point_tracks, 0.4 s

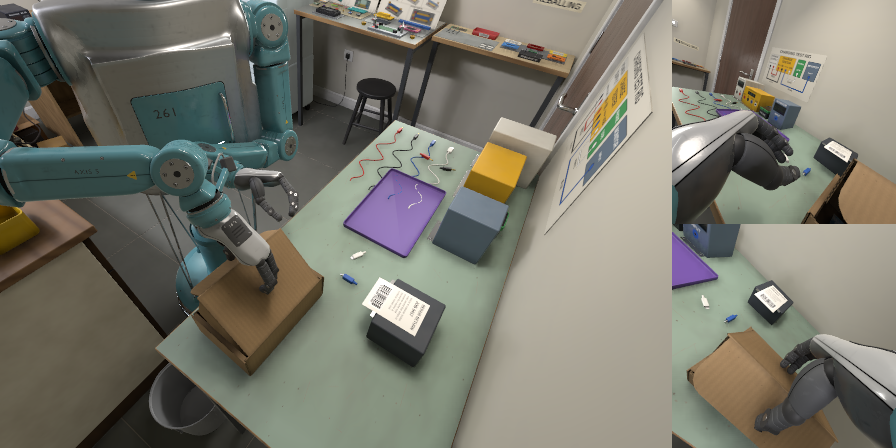R -158 84 584, -18 60 78, 82 53 -22, 74, tips 16 0 125, 21 89 126, 4 88 126. L -115 -25 710, 48 86 -16, -86 43 -29, 16, tips 15 -31 124, 21 -63 125, 4 -62 125. Base. Camera 644, 7 -66 -74
0: (246.7, 230.5, 0.490)
1: (229.9, 254.7, 0.594)
2: (268.9, 283.2, 0.574)
3: (0.016, 0.000, 0.125)
4: (0.021, 0.089, 0.126)
5: (0.004, 0.088, 0.126)
10: (259.4, 166.9, 0.730)
11: (275.9, 215.1, 0.705)
12: (290.7, 208.2, 0.716)
13: (0.015, -0.031, 0.124)
14: (0.021, -0.063, 0.125)
15: (0.004, -0.062, 0.125)
base: (0.000, 0.000, 0.000)

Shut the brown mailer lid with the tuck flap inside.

0: (242.4, 230.1, 0.496)
1: (234.4, 260.5, 0.599)
2: (267.8, 283.0, 0.574)
3: (0.016, 0.011, 0.124)
4: (0.020, 0.084, 0.126)
5: (0.004, 0.085, 0.125)
10: (259.3, 167.0, 0.730)
11: (275.9, 215.1, 0.705)
12: (290.7, 208.3, 0.715)
13: (0.015, -0.030, 0.124)
